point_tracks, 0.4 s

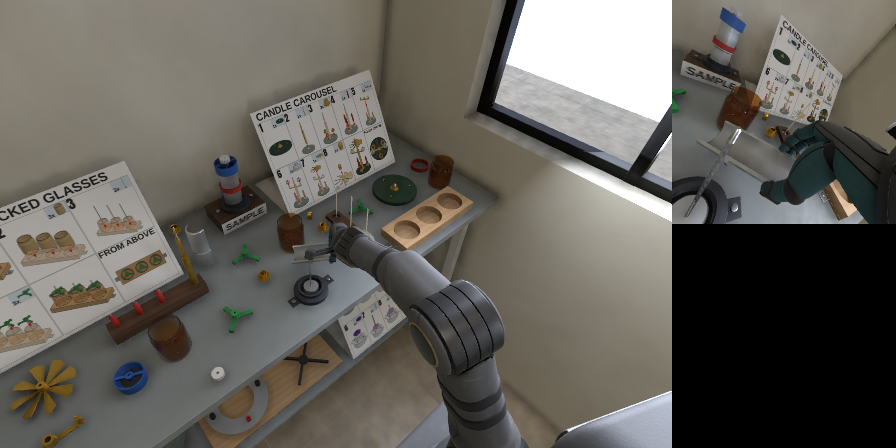R -9 61 970, -19 57 80, 5 -81 58, 41, tips 13 13 104, 17 67 105, 3 66 105. Base. Camera 816, 0 -71 -71
0: (341.9, 219.8, 0.874)
1: (330.7, 259.9, 0.952)
2: (332.1, 238.0, 0.988)
3: (0.013, 0.013, 0.104)
4: (0.017, 0.067, 0.105)
5: (0.003, 0.066, 0.105)
base: (0.000, 0.000, 0.000)

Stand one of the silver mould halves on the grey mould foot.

0: (315.0, 204.4, 0.857)
1: (330.6, 244.6, 0.935)
2: (328.3, 228.8, 0.964)
3: (0.014, 0.034, 0.100)
4: (0.017, 0.051, 0.102)
5: (0.004, 0.058, 0.103)
